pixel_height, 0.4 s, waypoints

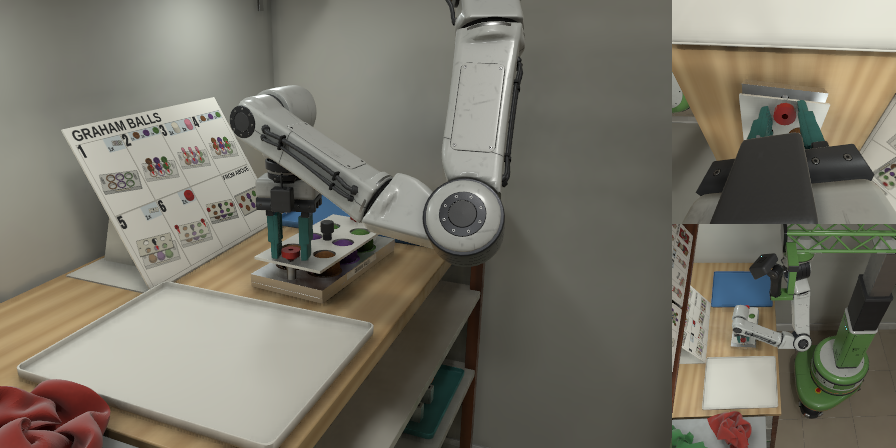R -76 373 968, 1 100 0, -98 1 21, 38. Base. Camera 448, 0 32 95, 100 1 0

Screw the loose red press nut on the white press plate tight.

R290249076500495500464 B500500500
